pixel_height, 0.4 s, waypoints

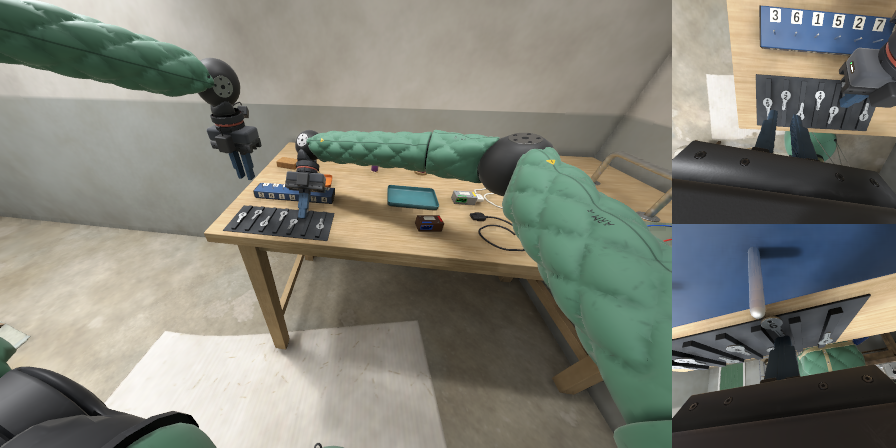R -98 385 539, -10 75 -65, 99 0 -15, 0. L -243 265 558, 2 100 6, 95 0 -30, 20. Camera 405, 0 62 79, 100 0 0

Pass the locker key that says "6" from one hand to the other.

R304203026501500500500 L245173139
